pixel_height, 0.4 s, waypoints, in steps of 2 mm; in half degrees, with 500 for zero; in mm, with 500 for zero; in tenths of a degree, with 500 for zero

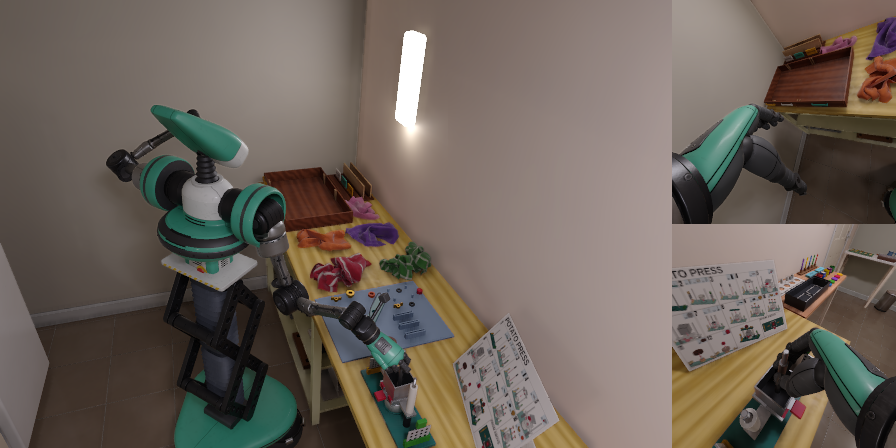R 234 1025 927, 42 87 27, 60 -4 -80, 5, tips 15 36 124, 24 54 126, 7 59 125, -10 42 56, -22 42 51. L -469 794 1835, 0 100 0, -50 0 -87, 96, tips 15 12 123, 21 -106 124, 4 -106 125, -13 -107 122, -28 -104 102. Base. Camera 2044, 2 52 86, 100 -4 0

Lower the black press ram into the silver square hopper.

R401362510500500500511t500494500i500507500m500506500r500500501l501499501 L219157625 B500500500
